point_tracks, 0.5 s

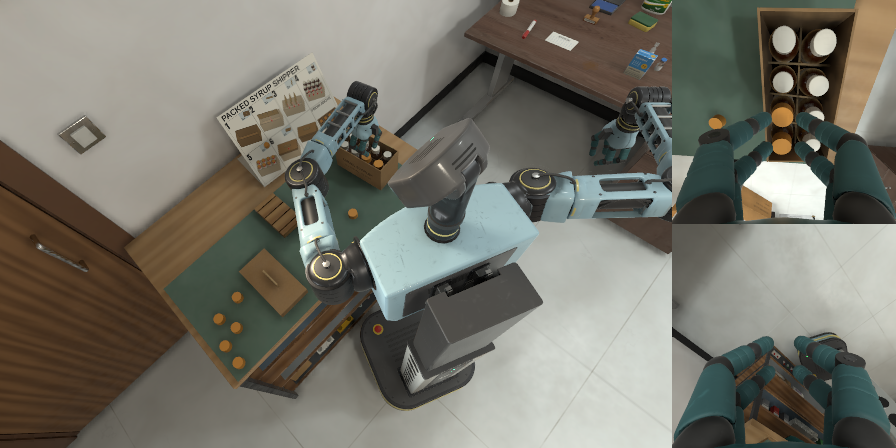R 792 -201 1111, 12 46 88, 5 88 -47, 20, tips 19 -18 131, 19 18 131, -19 18 131, -19 -18 131. L 100 -255 1233, 12 46 88, 63 -72 29, 24, tips 19 20 130, 19 -21 131, -19 -20 131, -19 20 131. Base. Camera 1148, -12 -46 -88
0: (623.5, 127.8, 1.006)
1: (598.5, 150.2, 1.120)
2: (603.6, 160.9, 1.102)
3: (0.019, -0.018, 0.131)
4: (0.019, 0.018, 0.131)
5: (-0.019, 0.018, 0.131)
6: (-0.019, -0.018, 0.131)
10: (363.2, 120.4, 1.128)
11: (369.2, 141.4, 1.240)
12: (361.1, 150.3, 1.227)
13: (0.019, 0.020, 0.130)
14: (0.019, -0.021, 0.131)
15: (-0.019, -0.020, 0.131)
16: (-0.019, 0.020, 0.131)
base: (0.000, 0.000, 0.000)

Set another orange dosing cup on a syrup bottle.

0: (623.6, 127.4, 1.010)
1: (598.6, 149.8, 1.125)
2: (603.8, 160.5, 1.106)
10: (364.3, 119.7, 1.130)
11: (370.2, 140.9, 1.242)
12: (362.0, 149.6, 1.229)
14: (0.019, -0.020, 0.131)
15: (-0.019, -0.021, 0.131)
base: (0.037, -0.083, 0.066)
